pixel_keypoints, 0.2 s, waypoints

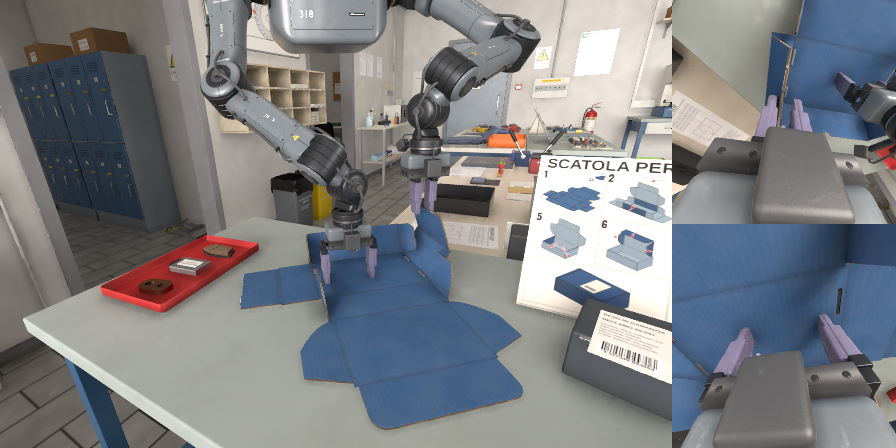R 30 113 735, 4 94 35, -98 11 -18, 94. L 198 -39 735, 4 94 35, -98 11 -18, 22. Base. Camera 377, -4 -94 -35

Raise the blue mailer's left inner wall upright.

R511504507537571508486582506 L589395501576475501593472501 B500500500
